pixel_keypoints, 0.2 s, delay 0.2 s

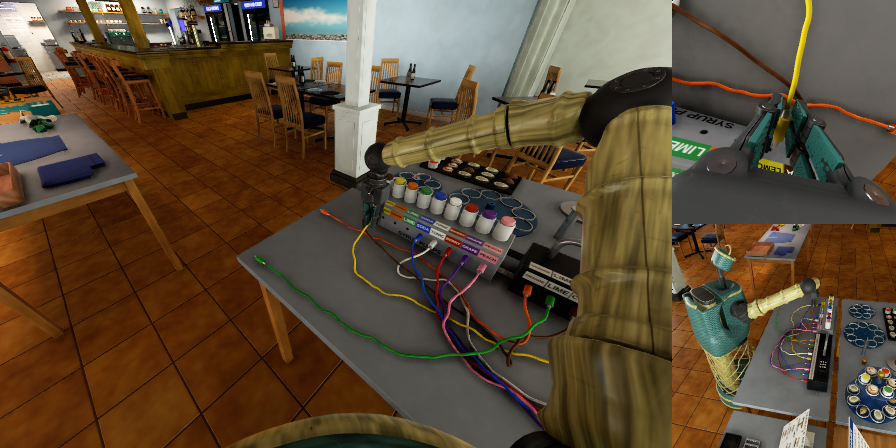R 129 -16 871, 1 79 62, -76 -40 51, 16. Base. Camera 1425, 0 -78 -62

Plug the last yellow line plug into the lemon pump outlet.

R541453528540497530536494521 B500500500
